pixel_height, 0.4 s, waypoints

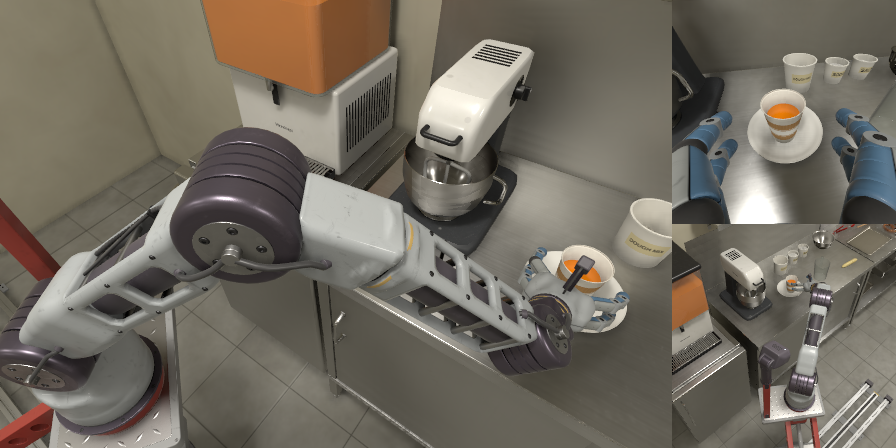R 381 576 391, 65 43 63, 70 -1 -72, 116, tips 18 -66 147, 18 66 147, -18 66 147, -18 -66 147. Base. Camera 733, -3 73 68, 100 4 0

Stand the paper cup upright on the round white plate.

done
